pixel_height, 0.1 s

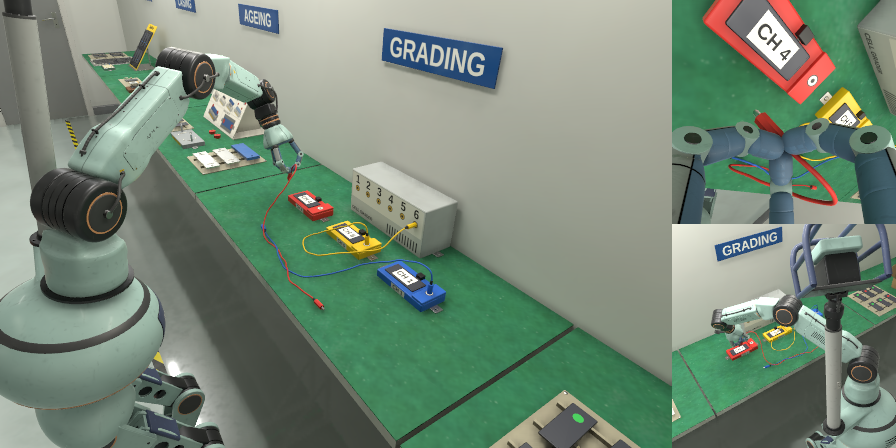R -132 546 1256, 38 89 -27, 66 -46 -59, 2, tips 0 -9 130, 9 2 133, -9 2 133. Base. Camera 686, 1 50 86, 100 -2 0

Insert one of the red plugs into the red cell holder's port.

R305176131485494485498t500502499i491497494m509498495 B500500500
